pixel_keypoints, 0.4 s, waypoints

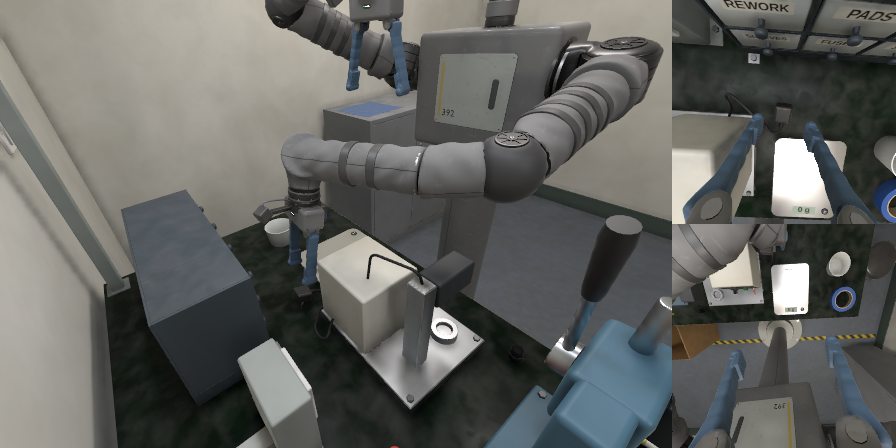R 84 -289 644, 7 84 54, -68 -36 64, 124. L -76 98 687, -7 89 45, -50 -42 75, 64. Camera 553, -7 -84 -54

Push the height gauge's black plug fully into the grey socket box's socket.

R538193500566298500515291500 L468499508458556504475585507
